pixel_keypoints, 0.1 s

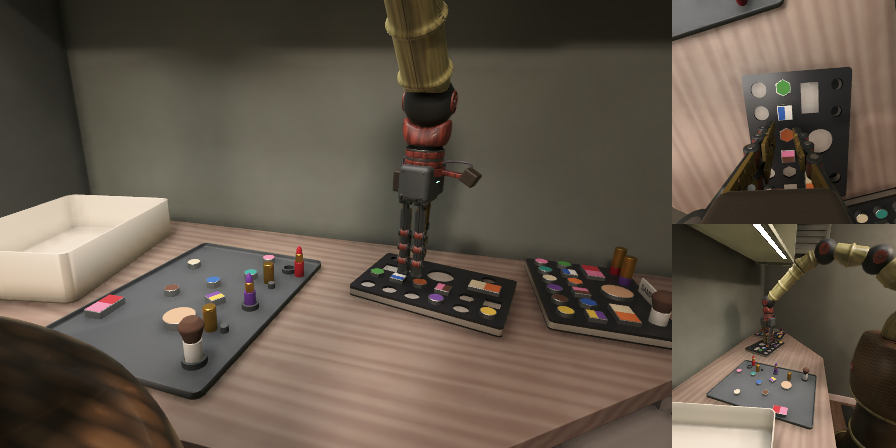R 143 68 720, -2 95 31, 52 -25 82, 28. Base. Camera 350, 2 -95 -31

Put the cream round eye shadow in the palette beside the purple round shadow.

R557438503545541500560528507 B500500500
